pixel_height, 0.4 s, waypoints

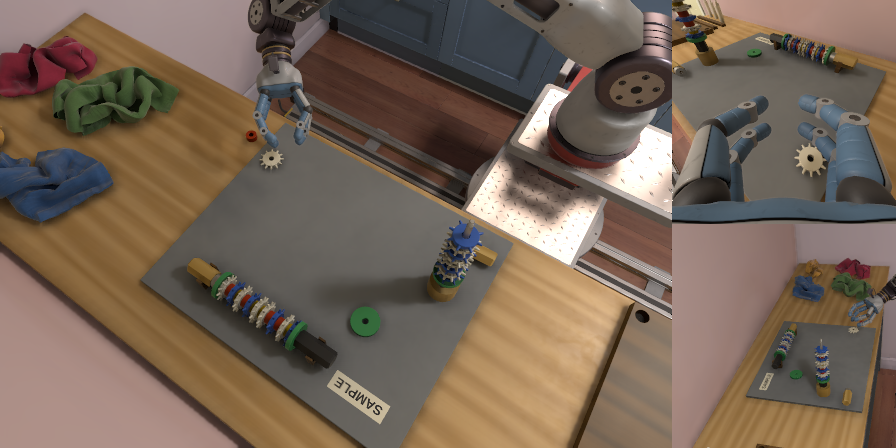R -129 743 602, 10 42 -90, -99 0 -11, 33, tips 18 -24 147, 18 24 146, -18 25 147, -18 -24 147. Base. Camera 853, -3 88 47, 100 4 0

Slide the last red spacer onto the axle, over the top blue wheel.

R247122053501519501501t500500500i500500500m500500500r500500500
